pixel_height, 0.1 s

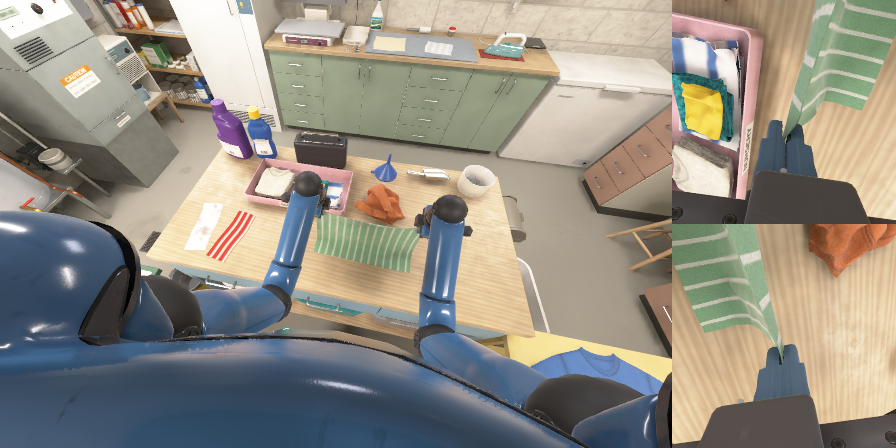R 293 660 387, 7 95 30, 22 -31 93, 2. L -58 662 468, 7 95 30, -21 31 -93, 5. Base. Camera 851, 0 85 53, 100 0 0

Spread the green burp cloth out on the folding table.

R420228177495500501498 L320209175495500501495 B500500500
